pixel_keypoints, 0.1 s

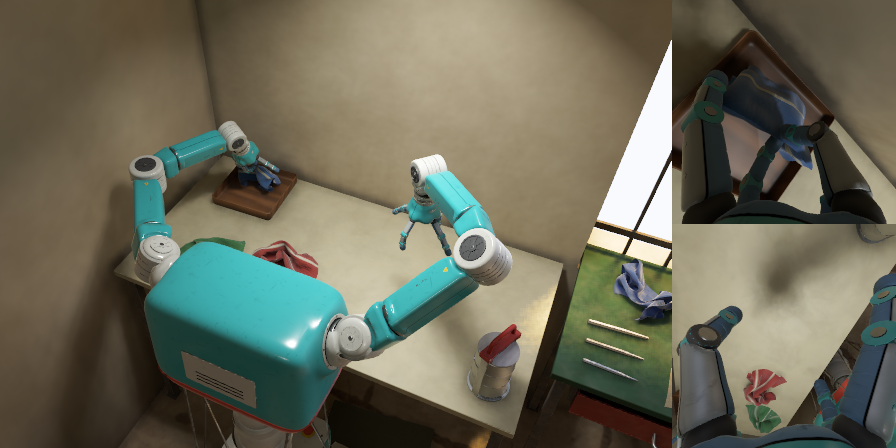R 218 28 1618, 1 71 70, -78 45 -45, 109, tips 0 -61 124, 96 0 108, 0 61 123, -96 0 109. L -272 -201 2097, 20 31 93, 35 -91 22, 0, tips 0 3 120, 75 0 122, 0 -10 120, -85 0 117. Base. Camera 1460, 0 -71 -71

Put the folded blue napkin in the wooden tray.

R587464500601497501564533499t500500500i500500501m500501500r501500501 L404393497417411497415419497t500485489i501500500m500523484r499500500 B500500500
